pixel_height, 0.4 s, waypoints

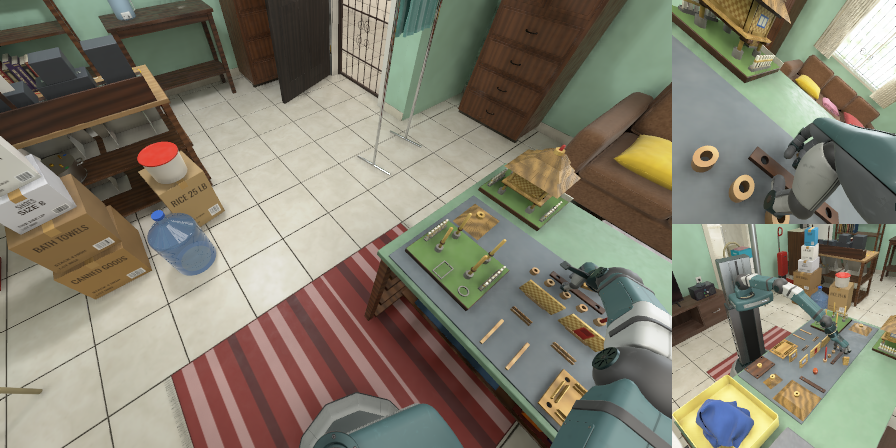R 734 781 332, -4 100 5, 80 0 60, 16, tips 17 25 107, 17 69 108, 6 43 74. Base. Head 72 54. Camera 803, 0 81 58, 100 0 0

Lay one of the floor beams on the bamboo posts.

R563283008500499499499t500500499i500500500m500500499 B500500500
